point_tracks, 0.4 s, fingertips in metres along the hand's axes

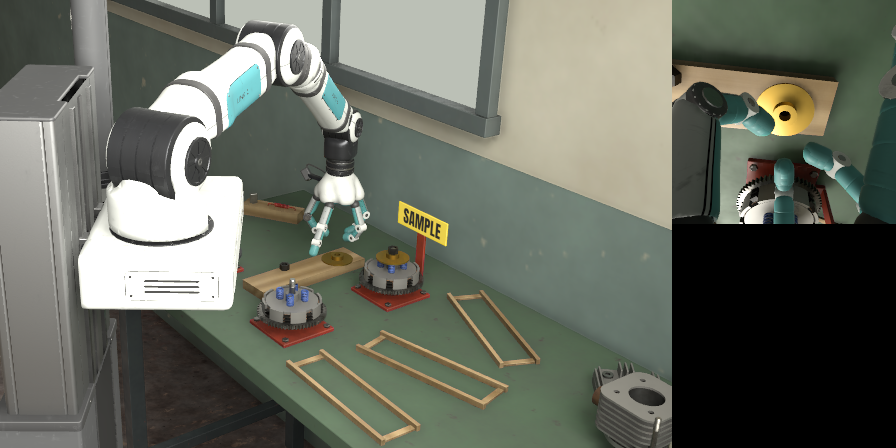R 3 28 2049, -3 92 39, 99 8 -10, 35, tips 0 -26 132, 112 -36 130, 15 20 132, -15 21 132, -110 -36 131. Base. Camera 904, 4 -92 -39
0: (338.4, 183.9, 2.002)
1: (323.7, 234.9, 2.052)
2: (349.1, 237.0, 2.046)
3 thumb: (0.000, -0.026, 0.132)
4 index: (0.112, -0.036, 0.130)
5 middle: (0.015, 0.020, 0.132)
6 ring: (-0.015, 0.021, 0.132)
7 little: (-0.110, -0.036, 0.131)
base: (0.000, 0.000, 0.000)

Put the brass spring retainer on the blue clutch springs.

0: (338.8, 185.3, 2.004)
1: (323.8, 236.2, 2.054)
2: (349.7, 238.4, 2.048)
3 thumb: (0.000, -0.026, 0.133)
4 index: (0.112, -0.037, 0.129)
5 middle: (0.015, 0.021, 0.132)
6 ring: (-0.015, 0.021, 0.133)
7 little: (-0.112, -0.037, 0.129)
